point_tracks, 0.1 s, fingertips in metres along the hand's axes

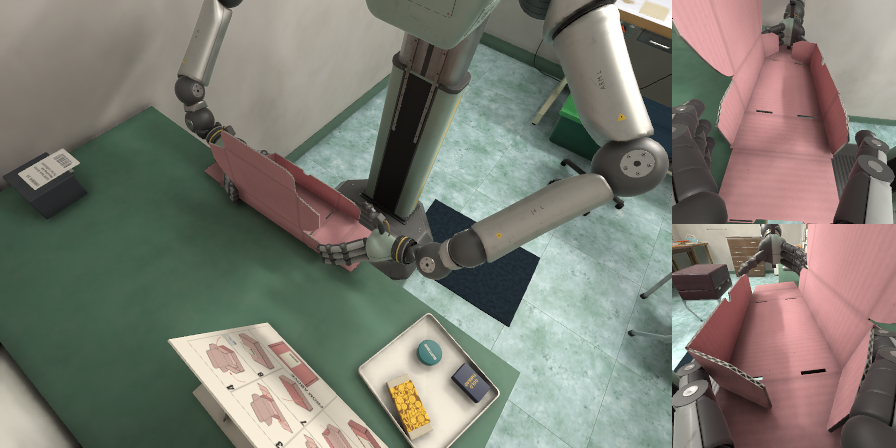R -206 -121 978, 71 70 -8, -63 58 -51, 126, tips 0 -88 136, 23 85 140, 0 82 141, -23 82 141. L 21 12 882, -78 -28 56, 58 -66 48, 126, tips 0 89 137, 23 -88 138, 0 -86 139, -23 -86 139. Base. Camera 1577, 7 -54 -84
0: (227.4, 147.4, 0.988)
1: (277.5, 164.3, 1.016)
2: (237.1, 192.7, 0.941)
3 thumb: (0.000, -0.088, 0.136)
4 index: (0.023, 0.085, 0.140)
5 middle: (0.000, 0.082, 0.141)
6 ring: (-0.023, 0.082, 0.141)
10: (386.2, 243.1, 0.815)
11: (360.1, 208.6, 0.917)
12: (325.7, 248.7, 0.847)
13 thumb: (0.000, 0.089, 0.137)
14 index: (0.023, -0.088, 0.138)
15 middle: (0.000, -0.086, 0.139)
16 ring: (-0.023, -0.086, 0.139)
base: (0.000, 0.000, 0.000)

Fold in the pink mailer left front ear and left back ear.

0: (227.3, 147.3, 0.988)
1: (277.4, 164.2, 1.016)
2: (237.1, 192.6, 0.941)
3 thumb: (0.000, -0.086, 0.138)
4 index: (0.023, 0.082, 0.141)
6 ring: (-0.023, 0.083, 0.141)
10: (380.8, 241.6, 0.823)
11: (355.7, 207.6, 0.925)
12: (321.2, 247.2, 0.855)
13 thumb: (0.000, 0.076, 0.144)
14 index: (0.023, -0.077, 0.145)
15 middle: (0.000, -0.074, 0.146)
16 ring: (-0.023, -0.074, 0.146)
